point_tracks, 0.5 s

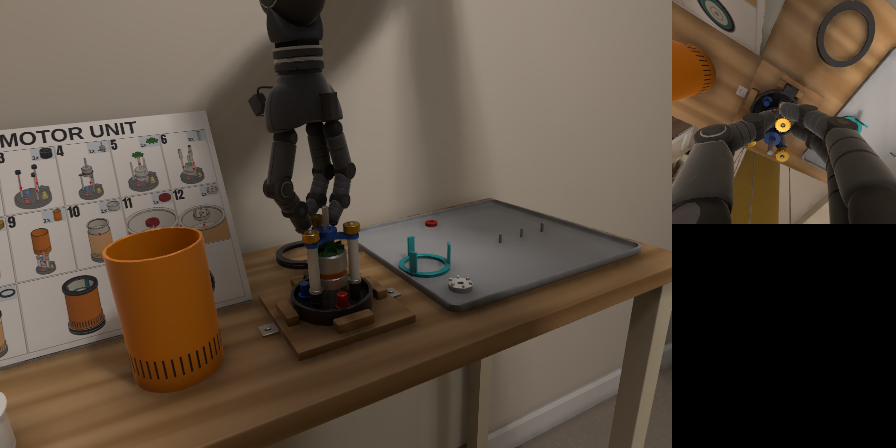R -30 -16 587, 7 94 33, 61 -30 73, 12, tips 0 -23 176, 15 4 174, -15 21 178. Base. Camera 307, -7 -94 -32
0: (303.5, 119.7, 0.548)
1: (304.2, 214.9, 0.575)
2: (319.9, 207.9, 0.599)
3: (0.000, -0.023, 0.176)
4: (0.015, 0.004, 0.174)
5: (-0.015, 0.021, 0.178)
base: (0.000, 0.000, 0.000)

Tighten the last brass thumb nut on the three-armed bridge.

0: (300.7, 117.5, 0.543)
1: (308.8, 214.3, 0.566)
2: (310.4, 206.1, 0.600)
3: (0.000, -0.022, 0.177)
4: (0.015, 0.015, 0.179)
5: (-0.015, 0.016, 0.178)
